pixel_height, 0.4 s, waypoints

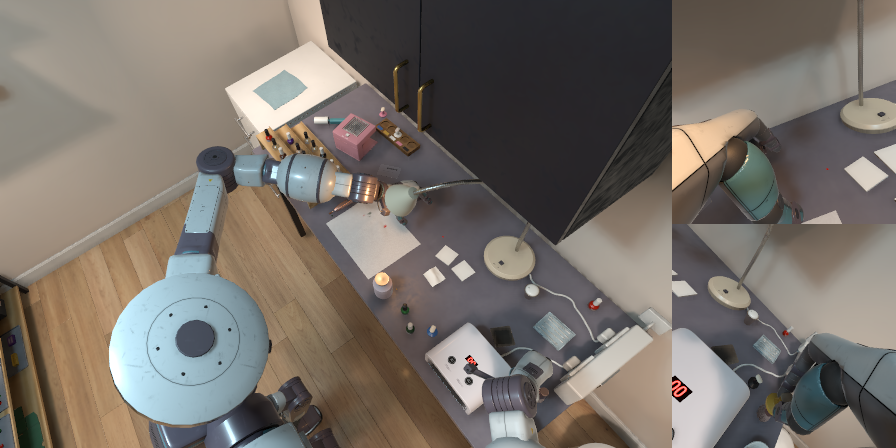R 299 1175 198, 11 99 -12, 75 0 66, 0, tips 22 44 153, 25 70 155, 9 55 78. L 74 1222 756, 23 96 -12, -80 12 -58, 56, tips 22 -12 153, 22 -122 155, 9 -54 93. Base. Camera 1339, -13 85 51, 99 16 0

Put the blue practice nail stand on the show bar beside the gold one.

R522392171499507500501t502511497i502489496m500500500 L420239108500501500493t500498500i500501500m500500500 B500500500
